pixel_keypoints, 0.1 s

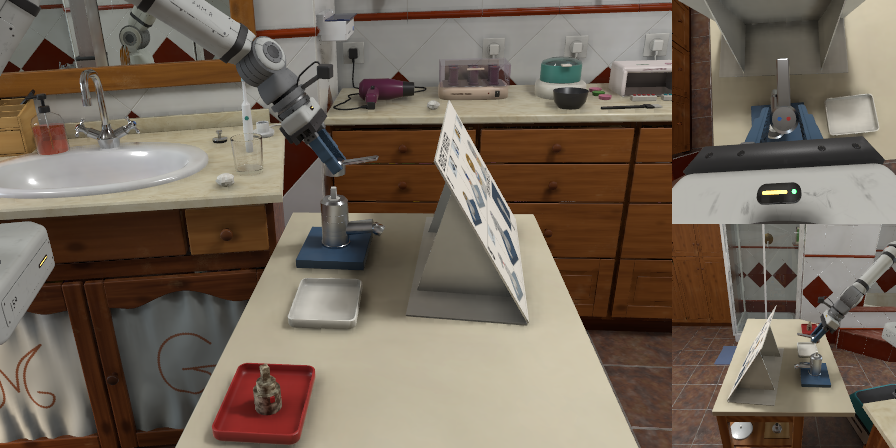R 1 -114 1128, 60 77 23, -16 39 -91, 39. Camera 533, -4 -92 -39

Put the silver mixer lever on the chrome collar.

R459335521500405518497417527
